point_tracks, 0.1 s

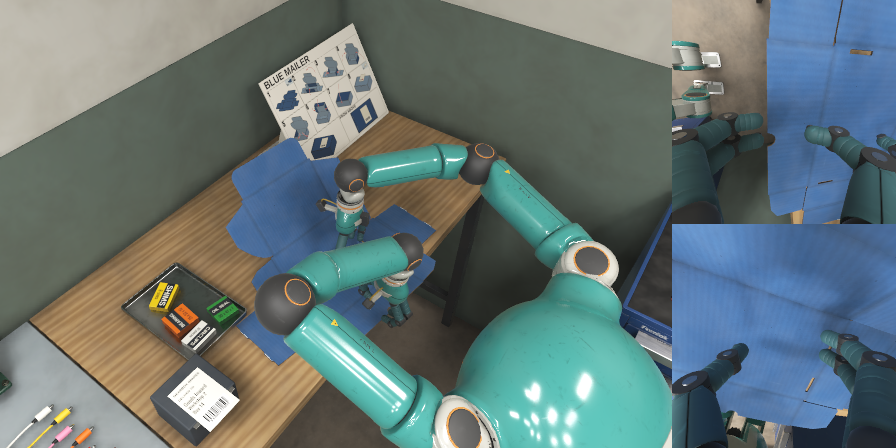R 30 60 1356, -1 69 72, 39 -66 64, 80, tips 0 -49 145, 12 48 147, -12 48 146. L 94 188 1247, -15 58 80, -70 -64 33, 40, tips 0 29 129, 12 -28 130, -12 -28 131. Base. Camera 1053, 0 -70 -72
0: (348.7, 212.6, 1.270)
1: (339.6, 262.1, 1.324)
2: (355.1, 233.7, 1.388)
3: (0.000, -0.049, 0.145)
4: (0.012, 0.048, 0.147)
5: (-0.012, 0.048, 0.146)
10: (389.5, 280.6, 1.151)
11: (367.4, 298.2, 1.256)
12: (386.9, 316.7, 1.237)
13: (0.000, 0.029, 0.129)
14: (0.012, -0.028, 0.130)
15: (-0.012, -0.028, 0.131)
base: (0.000, 0.000, 0.000)

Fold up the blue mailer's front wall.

0: (348.7, 213.4, 1.272)
1: (339.6, 262.8, 1.326)
2: (355.1, 234.4, 1.390)
5: (-0.012, 0.048, 0.147)
10: (390.8, 283.8, 1.153)
11: (367.5, 299.6, 1.260)
12: (386.9, 318.6, 1.242)
13: (0.000, 0.030, 0.129)
14: (0.012, -0.028, 0.131)
